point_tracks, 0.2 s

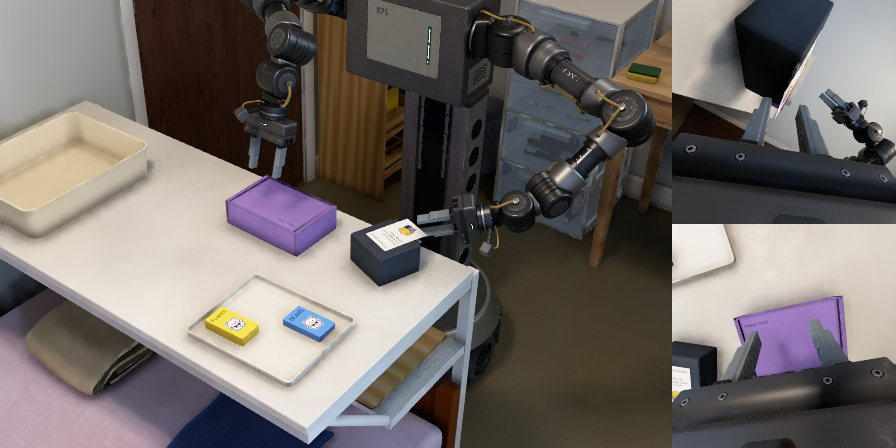R -159 -127 2117, -16 91 39, -79 -35 50, 59. L 198 4 2112, -96 15 22, -26 -68 -69, 31. Base. Camera 2124, 0 -82 -58
0: (271.3, 115.7, 2.070)
1: (277.5, 172.3, 2.097)
2: (250.9, 160.9, 2.136)
10: (476.8, 216.7, 2.085)
11: (421.1, 216.8, 2.094)
12: (425.6, 232.3, 2.129)
base: (0.000, 0.000, 0.000)

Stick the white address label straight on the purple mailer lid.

0: (271.2, 115.8, 2.070)
1: (277.5, 172.3, 2.097)
2: (250.9, 160.9, 2.136)
10: (472.0, 217.1, 2.082)
11: (416.6, 218.3, 2.093)
12: (420.6, 232.0, 2.124)
